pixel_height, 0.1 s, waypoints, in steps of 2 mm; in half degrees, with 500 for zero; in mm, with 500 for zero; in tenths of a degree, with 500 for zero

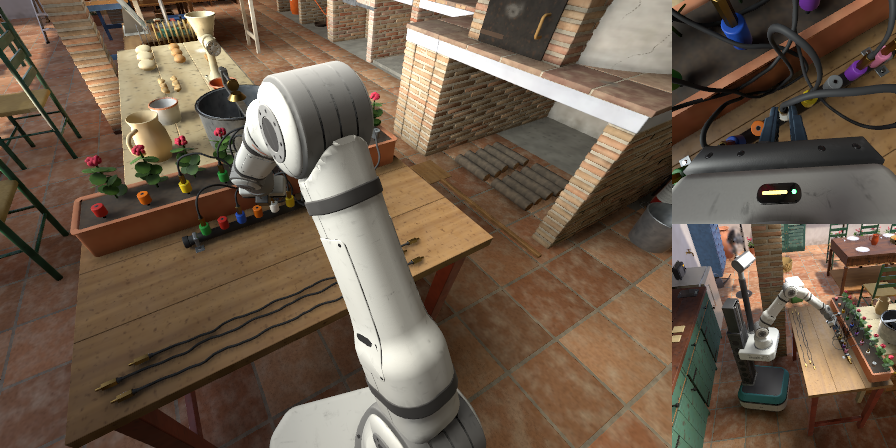R -184 558 663, 0 81 59, 100 -1 1, 13. Base. Camera 1446, 0 71 70, 100 0 0

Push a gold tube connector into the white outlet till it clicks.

R271197441500500500487 B500500500
